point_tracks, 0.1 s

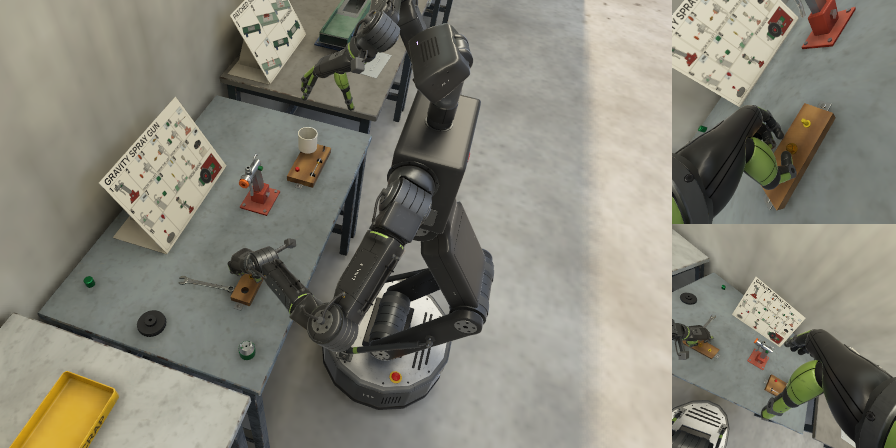R -20 -302 1215, -6 64 77, -95 -27 16, 96, tips 15 -12 123, 21 106 124, 4 106 125, -13 107 122, -28 104 102. L -255 149 1478, -6 63 77, 67 60 -44, 11, tips 17 -29 106, 18 -65 107, 6 -43 74, -10 -40 67, -22 -39 60. Base. Camera 2042, 6 -64 -77
0: (329.3, 55.4, 1.123)
1: (349.6, 104.9, 1.206)
2: (304.7, 93.8, 1.225)
3: (0.015, -0.012, 0.123)
4: (0.021, 0.106, 0.124)
5: (0.004, 0.106, 0.125)
6: (-0.013, 0.107, 0.122)
7: (-0.028, 0.104, 0.102)
10: (246.2, 249.4, 1.385)
11: (252.3, 276.6, 1.471)
12: (246.2, 270.0, 1.485)
13: (0.017, -0.029, 0.106)
14: (0.018, -0.065, 0.107)
15: (0.006, -0.043, 0.074)
16: (-0.010, -0.040, 0.067)
17: (-0.022, -0.039, 0.060)
base: (0.000, 0.000, 0.000)

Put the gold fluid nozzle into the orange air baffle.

0: (329.3, 55.4, 1.123)
1: (349.5, 105.0, 1.207)
2: (304.6, 93.8, 1.225)
10: (246.5, 252.1, 1.395)
11: (252.5, 278.9, 1.481)
12: (246.5, 272.4, 1.494)
14: (0.018, -0.065, 0.108)
16: (-0.010, -0.040, 0.066)
17: (-0.021, -0.039, 0.059)
